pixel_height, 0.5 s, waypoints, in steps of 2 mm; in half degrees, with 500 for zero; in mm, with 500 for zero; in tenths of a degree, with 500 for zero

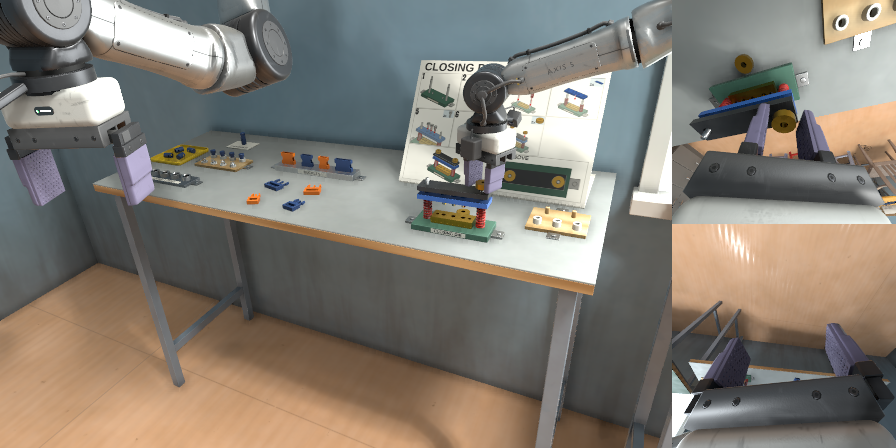R -265 185 470, 0 100 0, -99 0 16, 94. L 245 391 873, 0 100 1, 56 0 -83, 36. Base. Camera 1304, -4 47 88, 100 8 0

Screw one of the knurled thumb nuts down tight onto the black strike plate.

R091186559 L482180456499376500500 B500500500
